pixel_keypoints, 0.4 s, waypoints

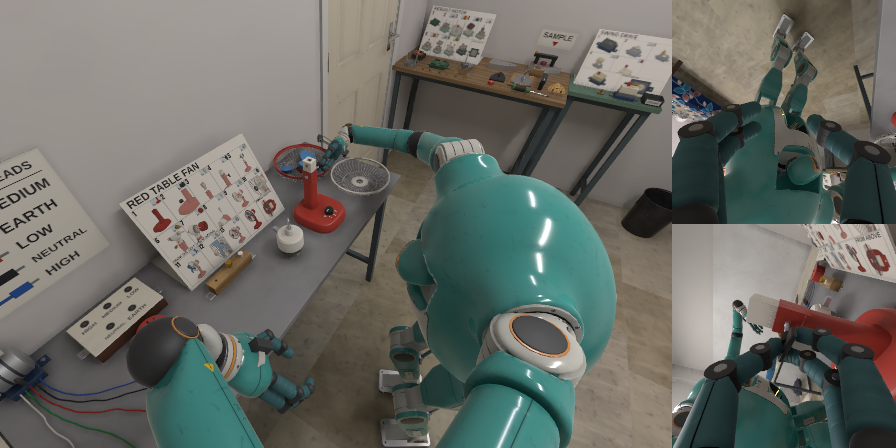R -47 -204 1070, -43 64 -64, -33 55 76, 2, tips 0 -9 144, 12 16 145, -12 4 145. L -69 240 517, 50 44 75, -47 -59 66, 46, tips 0 32 145, 12 -31 147, -12 -31 147. Base. Camera 796, 2 -70 -71

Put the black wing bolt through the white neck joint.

R500385500485409504484413496t500515492i500487495m500487493 L405704500450687503466745497t500501500i500499500m500499500 B500500500
